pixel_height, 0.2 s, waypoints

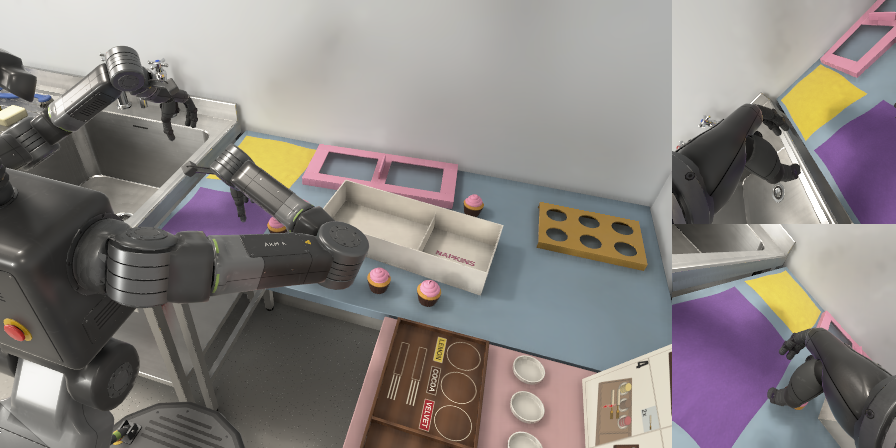R -215 777 942, 0 100 0, 7 0 100, 57, tips 15 10 124, 24 82 126, 6 82 125, -10 40 66, -21 39 60. L -381 640 1083, 0 100 0, -43 0 -90, 57, tips 15 -10 124, 24 -82 126, 6 -82 125, -10 -40 66, -21 -39 60. Base. Camera 857, 1 66 75, 100 -1 0

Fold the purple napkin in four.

R244212059500500500494t500504500i500498500m501497500r500500500l500500500 L181147173499505500495t500498500i500502500m500503500r499500500l500500500 B500500500
